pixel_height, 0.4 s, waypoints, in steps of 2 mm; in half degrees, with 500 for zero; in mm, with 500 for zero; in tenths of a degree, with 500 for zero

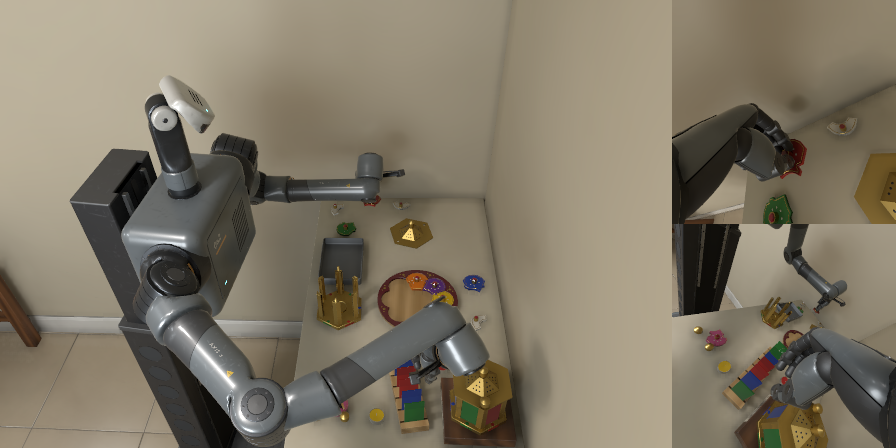R 116 1044 698, 0 100 0, -31 0 95, 21, tips 17 28 124, 25 66 125, 6 65 124, -13 40 66. L 36 1182 1435, 1 100 1, 15 1 -99, 5, tips 16 -36 123, 24 -57 124, 6 -58 124, -13 -42 57. Base. Camera 2050, -4 67 74, 100 6 0

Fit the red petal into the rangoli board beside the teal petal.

R424369503500500500501t500500500i500500500r500500500 L388205442501564499495t505474488i499514494m500513493r500501500 B500500500
